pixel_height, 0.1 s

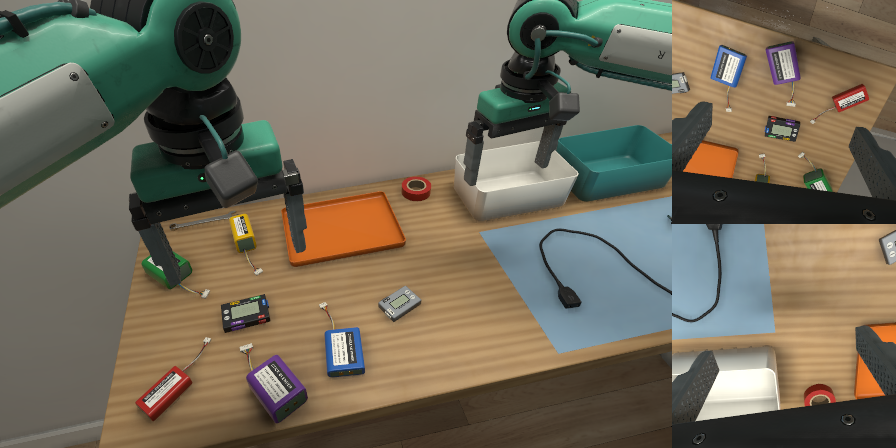R 232 392 547, 0 100 0, -96 0 -29, 110. L -114 298 297, 0 100 0, -96 0 -29, 110. Camera 595, -4 67 74, 100 6 0

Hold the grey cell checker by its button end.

R506166203500500500460 L235252297500500500460
